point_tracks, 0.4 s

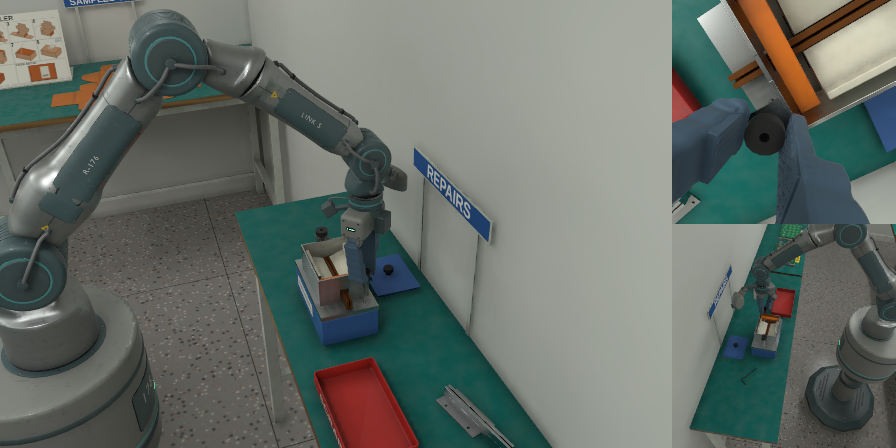R 60 88 1261, 4 85 53, 49 -47 73, 25. Base. Camera 898, -3 -85 -53
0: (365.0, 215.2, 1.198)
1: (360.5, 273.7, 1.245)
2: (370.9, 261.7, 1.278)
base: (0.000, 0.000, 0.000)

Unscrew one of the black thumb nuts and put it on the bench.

0: (360.2, 215.1, 1.198)
1: (364.7, 272.9, 1.245)
2: (356.5, 262.2, 1.277)
